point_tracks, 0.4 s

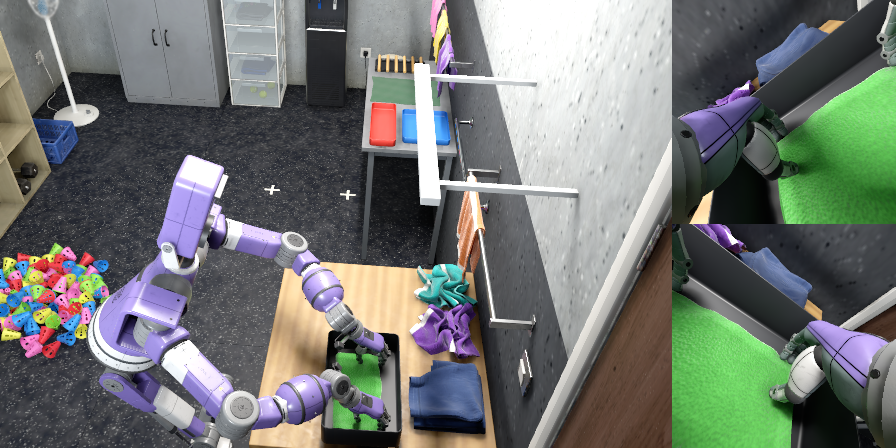R 98 579 1748, -2 75 66, 100 5 -4, 47, tips 15 16 124, 21 77 125, 4 79 125, -13 78 122. L 112 443 1906, -2 75 66, -100 -5 3, 47, tips 15 -16 124, 21 -78 125, 4 -79 125, -12 -75 122. Base. Camera 2391, 2 -75 -66
0: (370.4, 395.9, 1.669)
1: (356.8, 417.9, 1.749)
2: (379.4, 419.4, 1.747)
3: (0.015, 0.016, 0.124)
4: (0.021, 0.077, 0.125)
5: (0.004, 0.079, 0.125)
6: (-0.013, 0.078, 0.122)
10: (371.9, 337.0, 1.827)
11: (359.3, 359.6, 1.907)
12: (380.2, 360.9, 1.905)
13: (0.015, -0.016, 0.124)
14: (0.021, -0.078, 0.125)
15: (0.004, -0.079, 0.125)
16: (-0.012, -0.075, 0.122)
base: (0.000, 0.000, 0.000)

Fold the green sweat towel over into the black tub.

0: (372.0, 395.8, 1.670)
1: (359.4, 417.9, 1.750)
2: (380.1, 419.3, 1.748)
3: (0.016, 0.028, 0.122)
4: (0.021, 0.075, 0.124)
5: (0.004, 0.079, 0.124)
6: (-0.012, 0.076, 0.122)
10: (373.1, 337.1, 1.827)
11: (359.7, 359.6, 1.907)
12: (382.3, 361.0, 1.905)
13: (0.016, -0.010, 0.123)
14: (0.021, -0.078, 0.126)
15: (0.004, -0.078, 0.125)
16: (-0.012, -0.078, 0.121)
